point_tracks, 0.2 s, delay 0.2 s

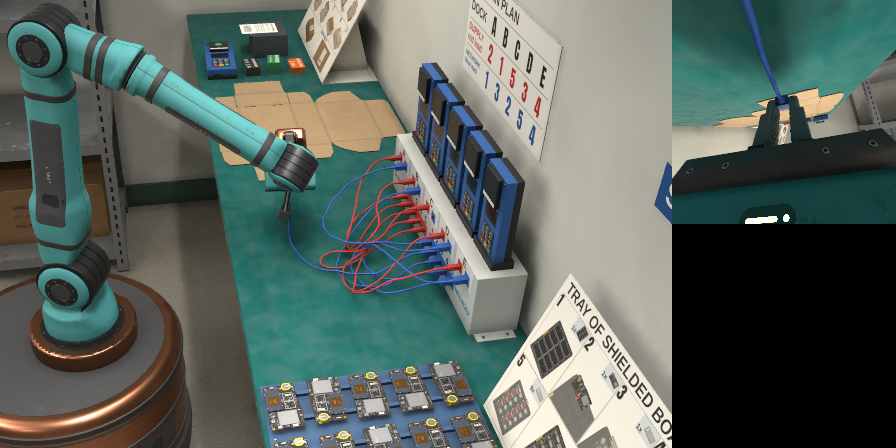R -112 -88 1943, -11 12 99, -99 4 -12, 14. Base. Camera 1098, 3 -82 -57
0: (289.8, 176.1, 1.824)
1: (294.1, 185.0, 1.945)
2: (279.6, 185.5, 1.941)
base: (0.000, 0.000, 0.000)

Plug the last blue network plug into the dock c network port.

0: (294.5, 156.4, 1.758)
1: (308.3, 168.1, 1.875)
2: (299.7, 166.9, 1.878)
